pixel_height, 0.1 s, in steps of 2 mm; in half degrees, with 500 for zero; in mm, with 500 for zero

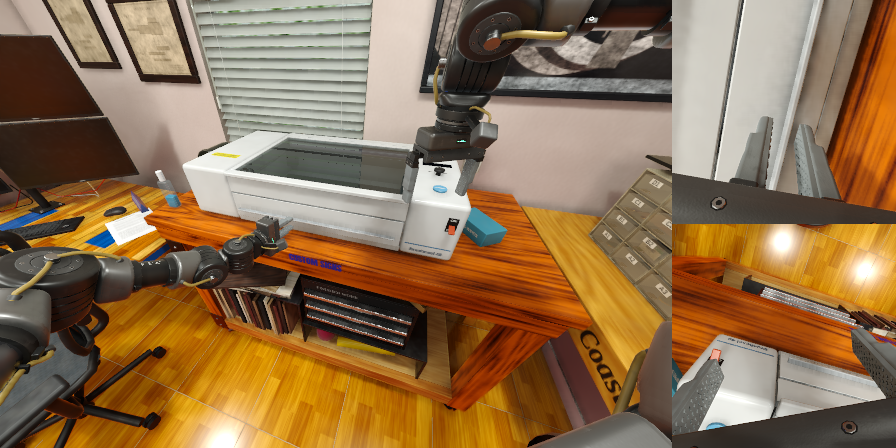R 197 218 393, 0 100 0, -97 0 -23, 110. L -157 450 598, 46 16 87, -5 99 -16, 20. Camera 1488, 0 60 80, 100 0 0

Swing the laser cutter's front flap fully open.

R434191635 L292222514505500498500
